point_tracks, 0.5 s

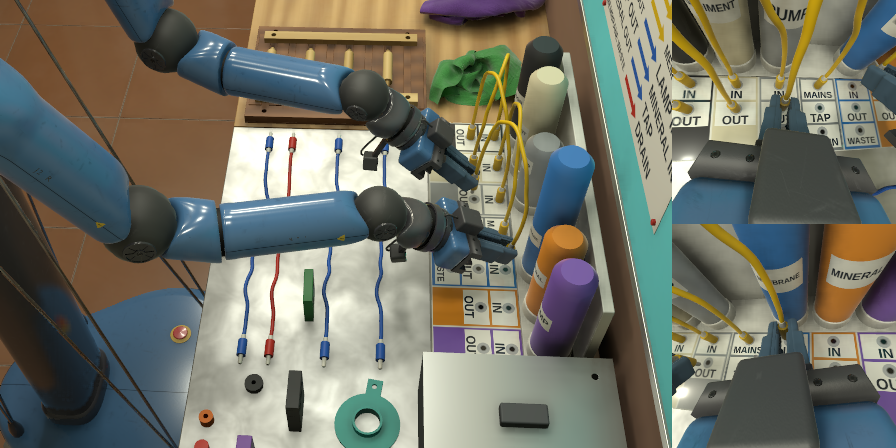R 249 38 1254, 85 23 47, 12 79 -60, 12. L 209 -74 1343, 75 52 40, -23 77 -59, 12. Base. Camera 1111, -2 -61 -79
0: (438.5, 230.1, 1.198)
1: (500.2, 240.0, 1.264)
2: (505.3, 257.4, 1.245)
10: (412.7, 133.8, 1.296)
11: (465.5, 184.0, 1.334)
12: (468.1, 169.2, 1.353)
base: (0.000, 0.000, 0.000)

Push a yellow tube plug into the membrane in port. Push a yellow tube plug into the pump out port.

0: (431.6, 246.4, 1.225)
1: (499.2, 252.3, 1.277)
2: (502.4, 263.1, 1.265)
10: (414.3, 142.0, 1.310)
11: (466.9, 188.7, 1.352)
12: (468.6, 179.3, 1.364)
